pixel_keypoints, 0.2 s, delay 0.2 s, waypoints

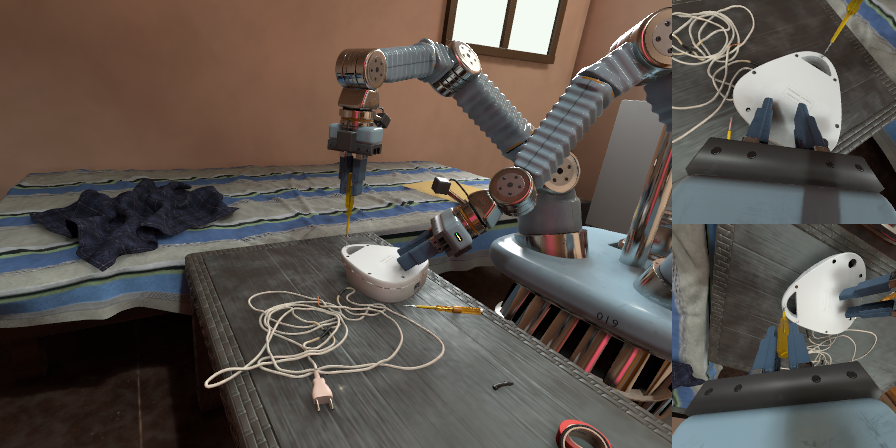R 30 -73 780, -7 94 33, 86 22 -45, 16. L 135 65 745, -78 54 32, 16 -32 93, 33. Camera 763, 6 -94 -33

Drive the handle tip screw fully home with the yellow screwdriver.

R519354500509444490519445510 L623501500568543501568559501
